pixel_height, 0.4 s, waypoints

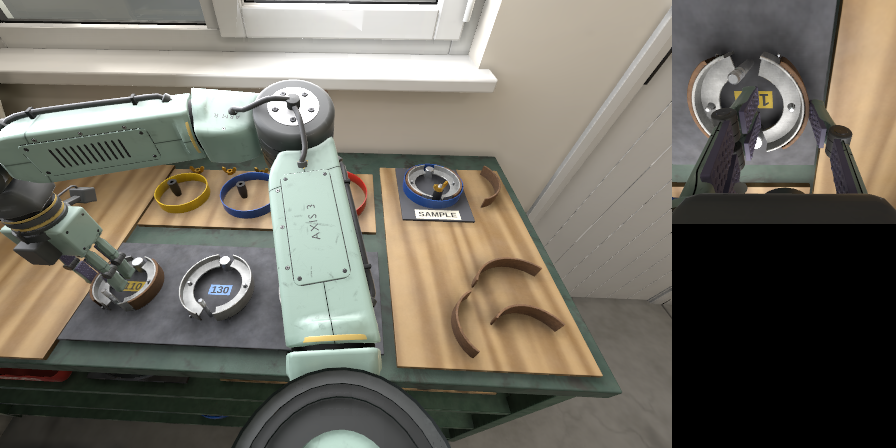R -407 441 275, 0 100 0, -100 0 5, 47. Base. Camera 490, 0 74 67, 100 0 0

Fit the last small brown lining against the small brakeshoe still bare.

R100271060500500500500 B500500500
